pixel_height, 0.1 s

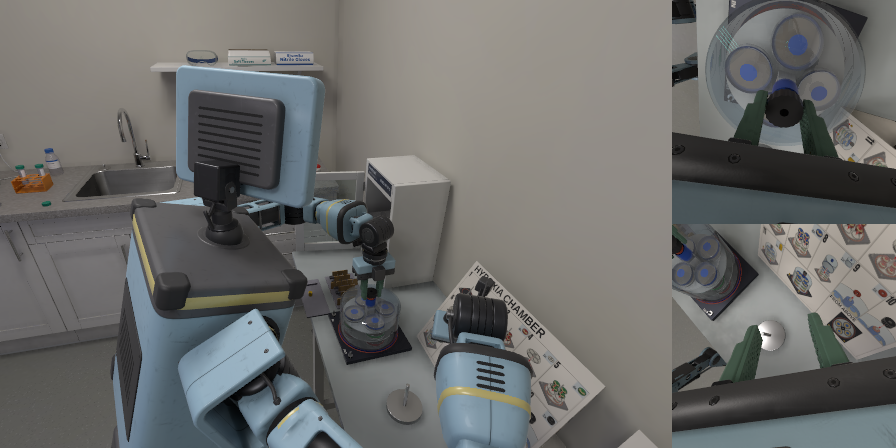R 257 558 531, 16 81 56, 96 1 -29, 50. L 118 690 830, 0 100 -2, 95 1 31, 34. Base. Camera 850, 1 49 87, 100 -2 0

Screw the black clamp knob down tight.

R456339291 L370292160501554499488
